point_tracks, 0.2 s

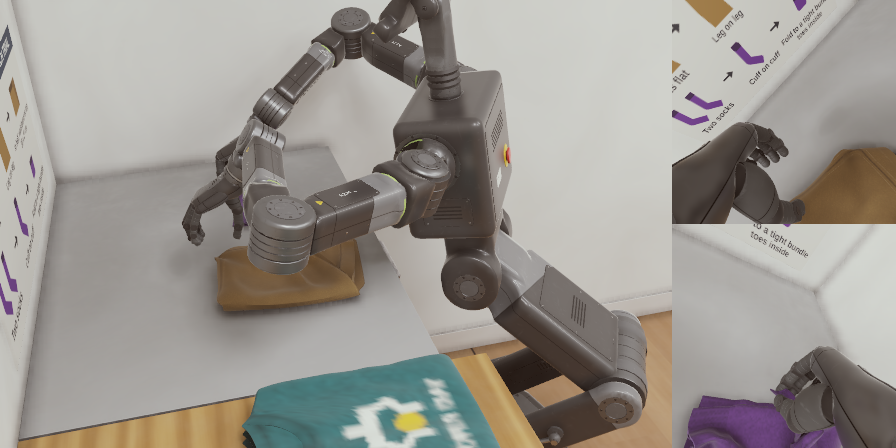R -237 -87 1951, 3 89 45, -95 -11 30, 0, tips 16 46 121, 19 60 125, 3 58 124, -13 53 122, -28 56 110. L -229 18 1619, 5 86 50, 100 -3 -5, 56, tips 15 -11 124, 21 -83 125, 4 -83 125, -13 -83 122, -28 -85 109. Base. Camera 1746, -5 -86 -50
0: (229.6, 137.9, 1.898)
1: (238.0, 186.3, 1.948)
2: (230.3, 185.4, 1.954)
3: (0.016, 0.046, 0.121)
4: (0.019, 0.060, 0.125)
5: (0.003, 0.058, 0.124)
6: (-0.013, 0.053, 0.122)
7: (-0.028, 0.056, 0.110)
10: (209.6, 177.3, 1.559)
11: (236.8, 231.4, 1.617)
12: (198.2, 232.6, 1.621)
13: (0.015, -0.011, 0.124)
14: (0.021, -0.083, 0.125)
15: (0.004, -0.083, 0.125)
16: (-0.013, -0.083, 0.122)
17: (-0.028, -0.085, 0.109)
base: (0.000, 0.000, 0.000)

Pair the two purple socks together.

0: (234.0, 136.8, 1.897)
1: (242.6, 185.3, 1.947)
2: (234.5, 184.8, 1.951)
3: (0.021, 0.079, 0.099)
4: (0.020, 0.035, 0.114)
5: (0.005, 0.046, 0.119)
10: (209.6, 177.3, 1.559)
11: (236.9, 231.5, 1.617)
12: (198.2, 232.6, 1.621)
14: (0.021, -0.082, 0.125)
